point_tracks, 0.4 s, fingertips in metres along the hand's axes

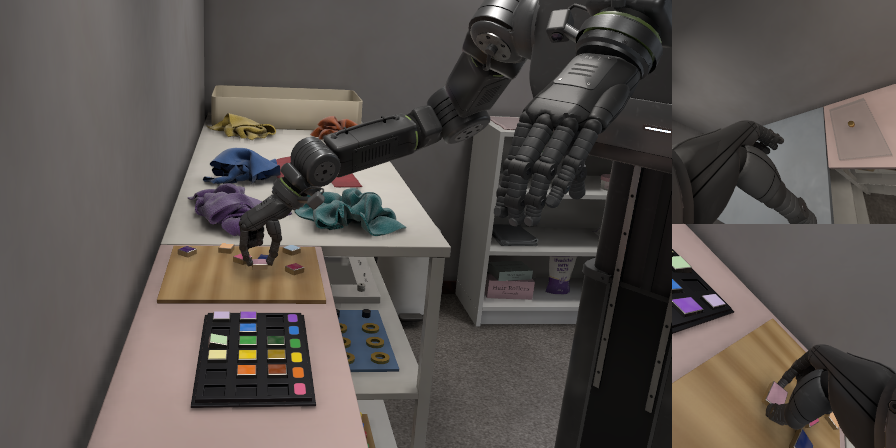R -138 63 1269, -5 94 33, -98 1 -17, 13, tips 13 20 105, 14 54 106, 6 37 54, -8 35 49, -18 33 44. L 170 -22 583, -5 95 32, 75 -18 64, 81, tips 13 10 103, 18 -89 104, 3 -90 105, -11 -90 102, -24 -88 86. Base. Camera 519, 5 -95 -32
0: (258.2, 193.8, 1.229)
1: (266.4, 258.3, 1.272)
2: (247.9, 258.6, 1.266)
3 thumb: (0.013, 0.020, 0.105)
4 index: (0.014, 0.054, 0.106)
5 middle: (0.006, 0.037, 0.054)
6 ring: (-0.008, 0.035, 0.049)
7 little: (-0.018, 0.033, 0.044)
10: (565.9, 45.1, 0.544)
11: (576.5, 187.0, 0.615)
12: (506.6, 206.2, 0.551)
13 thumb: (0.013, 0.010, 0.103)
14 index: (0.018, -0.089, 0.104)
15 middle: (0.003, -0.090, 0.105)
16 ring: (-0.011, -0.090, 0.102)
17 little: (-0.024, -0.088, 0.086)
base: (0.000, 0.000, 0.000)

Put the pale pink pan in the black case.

0: (249.6, 210.3, 1.141)
1: (254.3, 278.4, 1.185)
2: (243.1, 280.4, 1.175)
3 thumb: (0.015, 0.030, 0.103)
4 index: (0.015, 0.044, 0.103)
5 middle: (0.006, 0.038, 0.053)
6 ring: (-0.008, 0.036, 0.047)
7 little: (-0.018, 0.034, 0.043)
10: (565.7, 45.2, 0.544)
11: (576.4, 187.0, 0.615)
12: (506.4, 206.4, 0.551)
